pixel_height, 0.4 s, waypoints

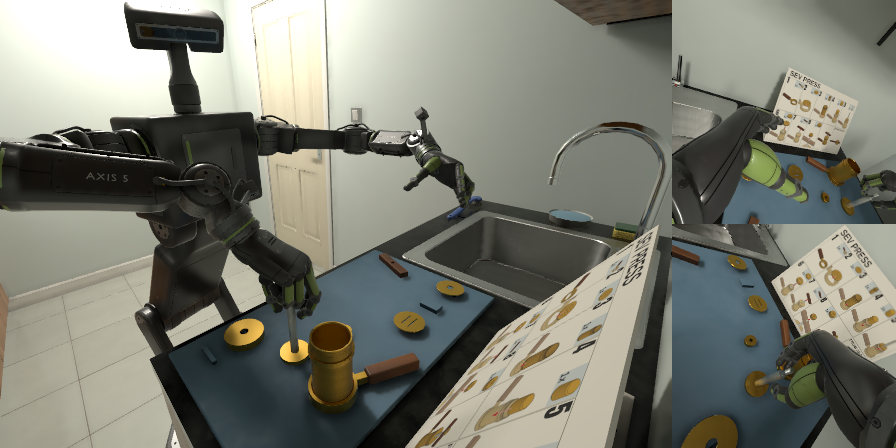R -82 308 414, 0 100 0, 98 0 -18, 26, tips 15 26 124, 24 67 125, 6 67 126, -10 40 66, -21 39 60. L 207 185 643, -53 43 -73, -81 0 59, 96, tips 15 12 123, 21 -106 124, 4 -106 125, -13 -107 122, -28 -104 102. Base. Camera 420, -1 37 93, 100 3 0

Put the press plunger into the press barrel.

R290307109500500500499t500499500i500499500m500500500r501500499l500500500 L433189235500500500500t500500500 B500500500
